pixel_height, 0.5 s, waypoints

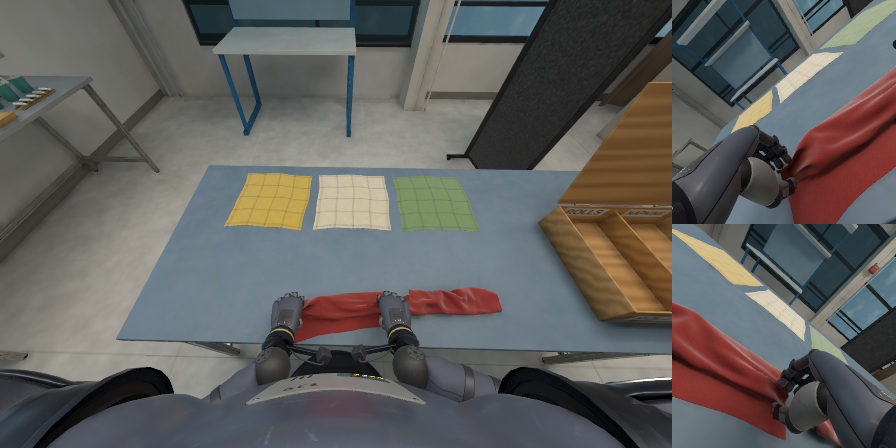R 135 685 178, 0 97 24, 1 -24 97, 22, tips 15 28 124, 21 65 125, 4 66 125, -13 66 122, -28 68 109. L -109 685 175, 0 97 24, -1 24 -97, 20, tips 15 -29 124, 21 -64 125, 4 -64 125, -12 -64 121, -28 -67 109. Base. Head 0 54. Camera 715, 0 81 58, 100 0 0

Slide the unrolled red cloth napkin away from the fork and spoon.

R382308047489500500512t500494500i500507500m500507500r500507500l500506500 L297309047489500500515t500508500i500493500m500492500r500493500l501492500 B500500500 E500500
